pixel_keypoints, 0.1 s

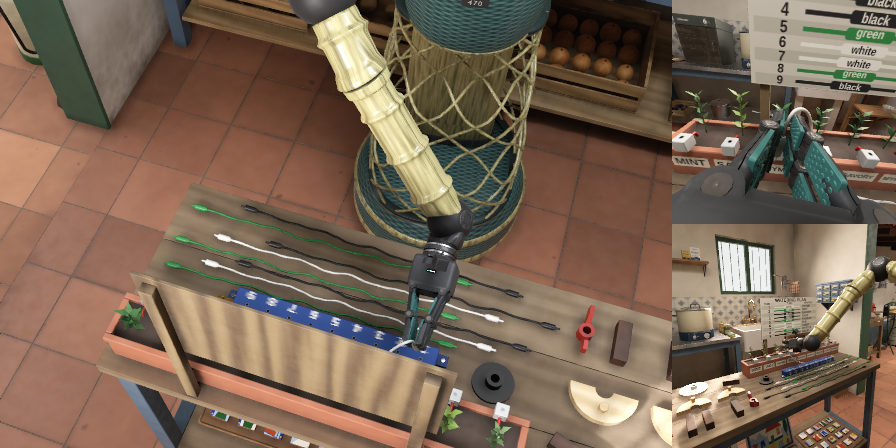R 144 202 1429, -31 91 -29, -92 -20 35, 11. Base. Camera 2308, 0 -52 -85

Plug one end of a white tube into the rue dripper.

R590579507578669500567665496 B500500500
